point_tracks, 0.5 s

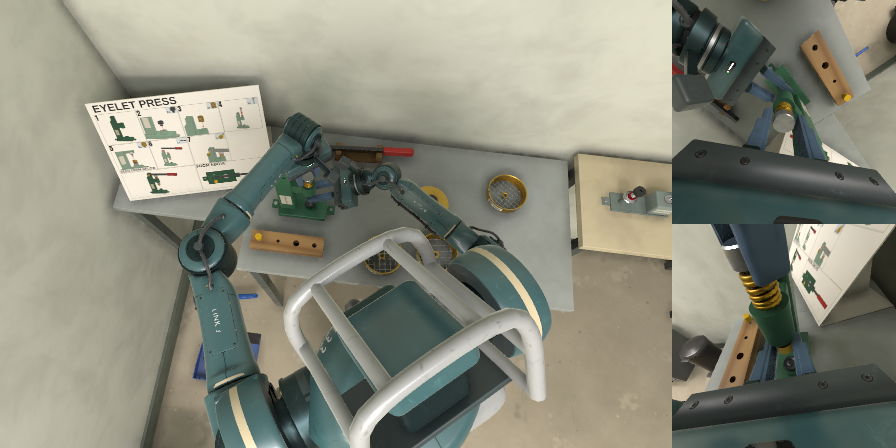R -62 -81 1173, -90 17 40, -4 -95 31, 23. L -69 -114 1076, -1 32 95, -85 49 -18, 33. Base. Camera 1999, 1 -32 -95
0: (353.0, 182.5, 1.125)
1: (311.5, 199.7, 1.166)
2: (311.0, 184.6, 1.179)
10: (303.8, 152.4, 0.963)
11: (297.0, 181.1, 1.072)
12: (315.8, 170.9, 1.081)
base: (0.000, 0.000, 0.000)

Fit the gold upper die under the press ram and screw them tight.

0: (353.1, 182.6, 1.125)
1: (311.4, 195.7, 1.170)
2: (311.2, 188.6, 1.176)
10: (303.4, 152.2, 0.962)
11: (307.3, 185.7, 1.067)
12: (305.6, 166.0, 1.084)
